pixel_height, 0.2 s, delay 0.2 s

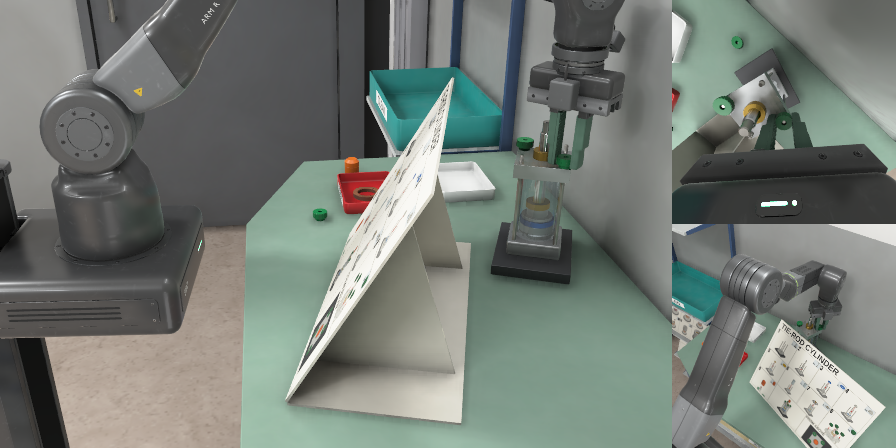R 308 356 933, 0 100 0, 76 0 -65, 21. Base. Camera 531, -1 44 90, 100 2 0

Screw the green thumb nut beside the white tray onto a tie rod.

R565156175500507500515 B500500500
